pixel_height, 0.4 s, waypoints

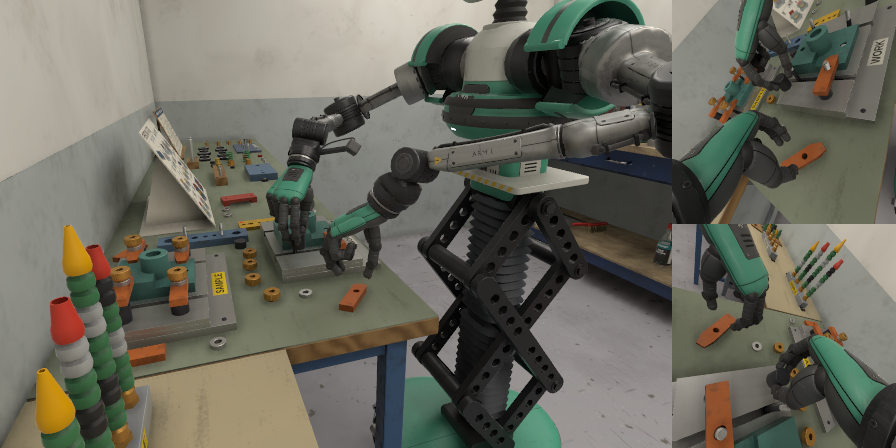R -81 294 767, -2 100 -4, -35 -5 -94, 21, tips 15 27 124, 23 63 125, 6 63 125, -10 42 56, -22 42 51. L 27 319 664, 0 100 0, 93 0 -38, 37, tips 15 -21 125, 23 -73 126, 7 -73 125, -10 -40 65, -22 -39 59. Base. Camera 381, 0 33 94, 100 1 0

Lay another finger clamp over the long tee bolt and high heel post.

R297236081498500500486t500510497i499495498m500495498r500501499l501499501 L353283030500500500499t500500500i500500500m500500500r500500500l500499499 B500500500
